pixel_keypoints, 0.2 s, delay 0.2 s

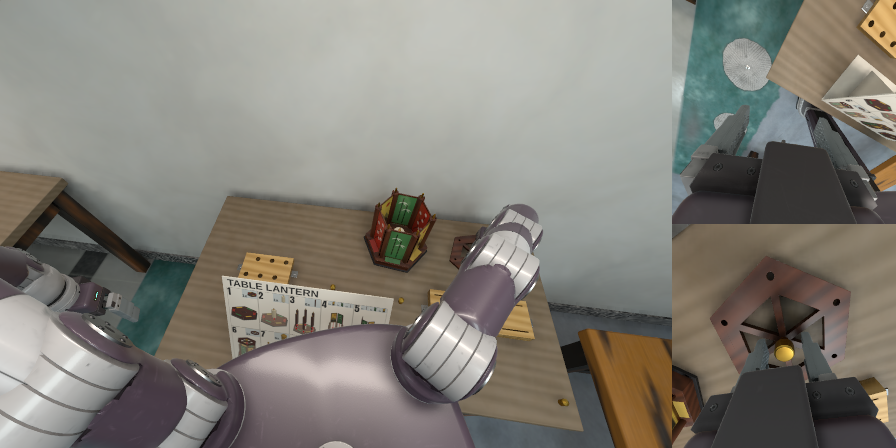R 507 106 1004, 1 56 83, 92 32 -22, 48. L -480 200 600, 1 57 82, 98 -17 11, 94. Base. Camera 920, 0 -56 -83

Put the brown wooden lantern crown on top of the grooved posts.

R658517500637541496647547504 L227610500300632500243649500 B500500500
